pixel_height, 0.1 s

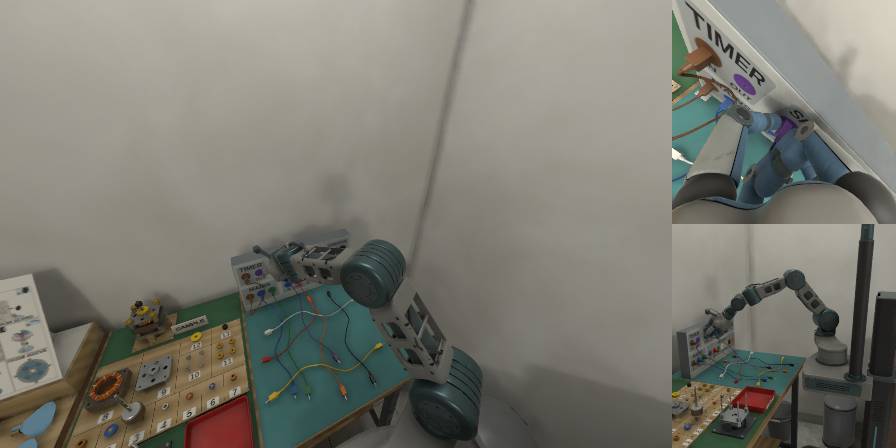R -211 577 645, -31 71 63, 90 0 43, 15, tips 0 -18 155, -23 0 94, 0 16 156, 17 0 122. Base. Camera 760, 0 51 86, 100 0 0

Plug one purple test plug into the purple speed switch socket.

R279268182500500500516t500491500i499500505m500507500r507500486 B500500500
